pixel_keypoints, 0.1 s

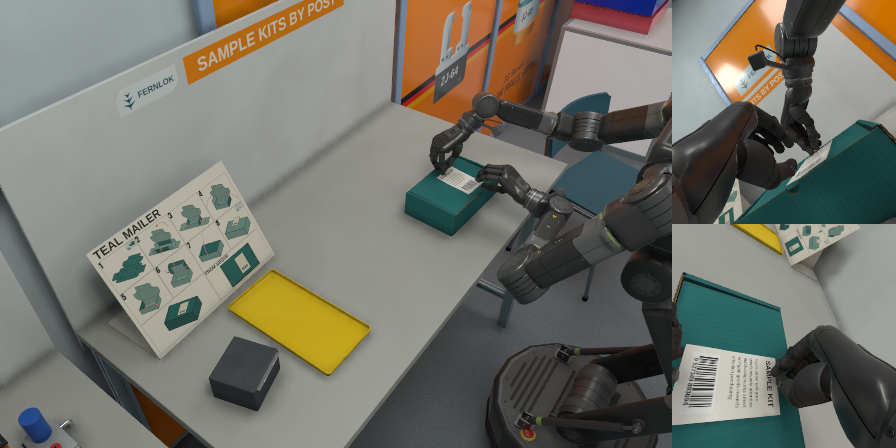R 324 -165 1730, -7 77 63, -93 19 -32, 0, tips 13 45 121, 23 52 126, 2 50 125, -12 50 122, -28 53 109. L 427 -126 1652, -71 1 71, 33 89 32, 14, tips 15 -32 124, 22 -61 126, 4 -61 126, -13 -62 122, -28 -64 110. Base. Camera 1125, -2 -75 -66

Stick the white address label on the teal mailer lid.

R618365493614415493608417493t503523489i498488494m501495497r500500500l500500500 L686428477648444479644421477t500509501i499491500m500491500r500491500l500491500 B500500500
